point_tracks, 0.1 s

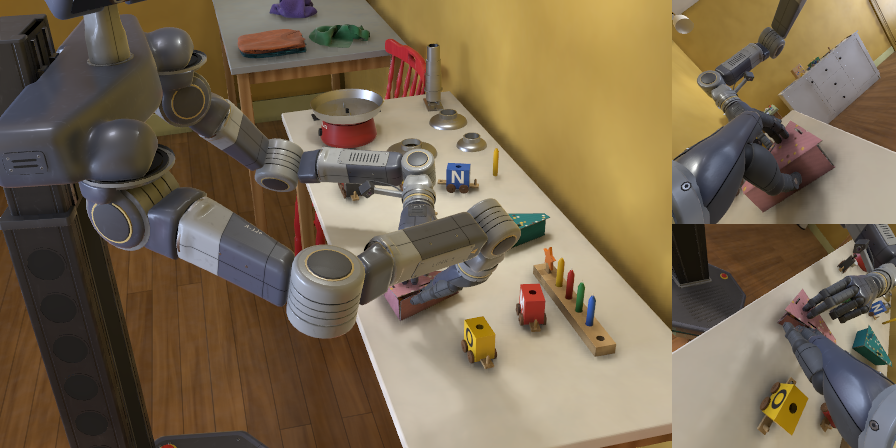R 200 175 1331, 14 94 32, -37 -25 90, 31, tips 56 104 75, 27 143 97, 4 157 97, -17 145 97, -40 123 85. L 136 96 1458, 0 100 -5, 11 5 99, 56, tips 16 -11 124, 24 -82 125, 6 -82 125, -10 -40 66, -21 -39 59. Base. Camera 876, -6 -86 -50
0: (447.9, 261.7, 1.292)
1: (462.7, 333.6, 1.308)
2: (447.2, 322.3, 1.354)
3: (0.056, 0.104, 0.075)
4: (0.027, 0.143, 0.097)
5: (0.004, 0.157, 0.097)
6: (-0.017, 0.145, 0.097)
7: (-0.040, 0.123, 0.085)
10: (409.1, 210.0, 1.463)
11: (409.5, 275.0, 1.495)
12: (408.6, 275.7, 1.420)
13: (0.016, -0.011, 0.124)
14: (0.024, -0.082, 0.125)
15: (0.006, -0.082, 0.125)
16: (-0.010, -0.040, 0.066)
17: (-0.021, -0.039, 0.059)
base: (0.000, 0.000, 0.000)

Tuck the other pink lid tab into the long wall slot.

0: (447.2, 261.0, 1.293)
1: (462.1, 332.8, 1.309)
2: (446.5, 321.6, 1.355)
3: (0.056, 0.103, 0.075)
5: (0.005, 0.159, 0.094)
10: (409.3, 210.6, 1.463)
11: (409.7, 275.7, 1.493)
12: (408.8, 276.4, 1.421)
13: (0.014, -0.015, 0.124)
14: (0.024, -0.081, 0.125)
15: (0.006, -0.081, 0.125)
